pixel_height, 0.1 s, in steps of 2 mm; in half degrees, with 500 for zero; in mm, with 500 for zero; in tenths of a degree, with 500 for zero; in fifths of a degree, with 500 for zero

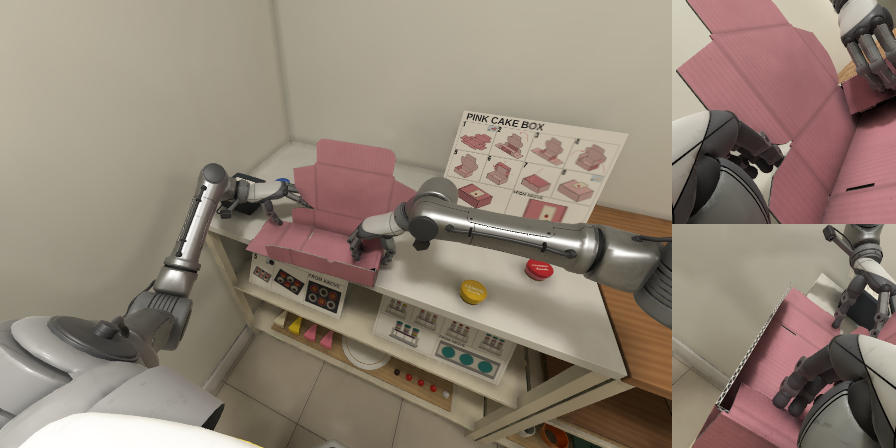R 90 526 432, 0 100 -1, -93 0 37, 52, tips 13 16 134, 25 83 135, 7 86 135, -11 84 131. L -128 527 604, 51 86 9, -83 51 -21, 98, tips 9 6 133, 24 -106 136, 6 -112 136, -11 -113 131. Base. Head 25 43. Camera 1434, 0 69 73, 100 0 0

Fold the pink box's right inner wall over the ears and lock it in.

R371258451499500498493t500506500i499497500m500499500r500497500 L295215449500500496501t500501500i501500500m500499500 B500500500 E499500
